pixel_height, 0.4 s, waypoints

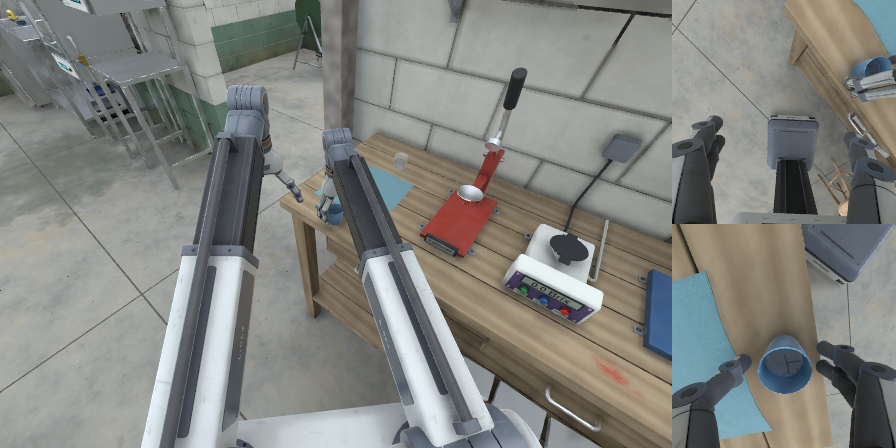R 1 615 639, -1 100 0, -76 -1 -65, 71, tips 0 -45 146, 12 43 147, -12 43 147. L -169 476 541, 0 100 0, 100 0 10, 126, tips 0 75 145, 12 -74 147, -12 -74 147. Camera 654, 0 72 69, 100 0 0

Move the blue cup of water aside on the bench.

R335212035500500500487t500506500i500492500m500492500 L269199177500500500500
